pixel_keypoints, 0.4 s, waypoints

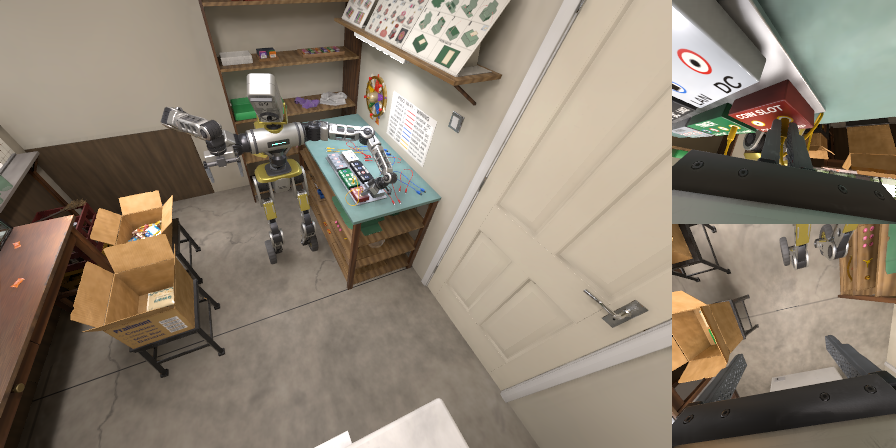R -466 -205 1114, -2 68 73, 92 -27 27, 110. L 164 -186 1564, -63 31 72, -39 67 -63, 10. Base. Camera 1882, 2 -68 -73

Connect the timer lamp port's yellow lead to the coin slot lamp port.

R382391501 L541440500525456496527449504 B499500500
